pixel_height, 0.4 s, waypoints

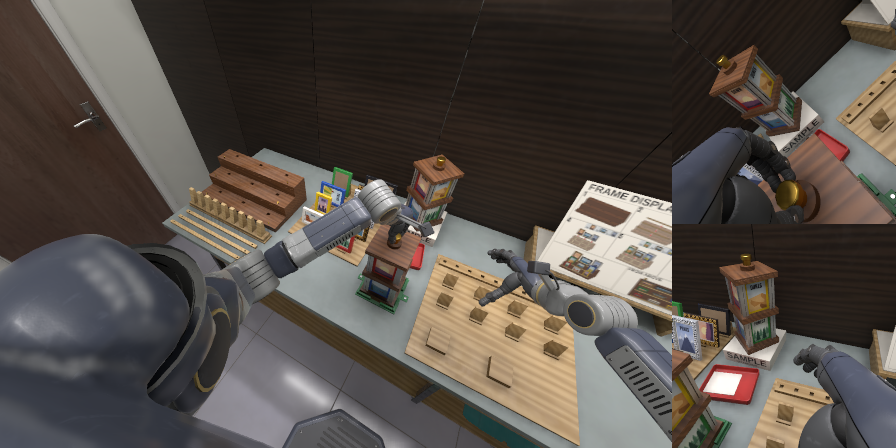R 377 588 339, -51 81 28, 49 0 87, 96, tips 15 -31 112, 21 124 112, 4 125 113, -13 125 109, -29 120 90. L 167 572 460, -1 100 0, -62 -1 -78, 20, tips 16 -30 124, 23 -66 124, 5 -64 124, -10 -41 58, -21 -40 53. Base. Head 30 48. Camera 874, 0 75 66, 100 0 0

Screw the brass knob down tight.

R483276287500500500500t500500500i500500500m500500499l500502499 L394235302500596500485t502467486i498516495m500513494r500499499l500499498
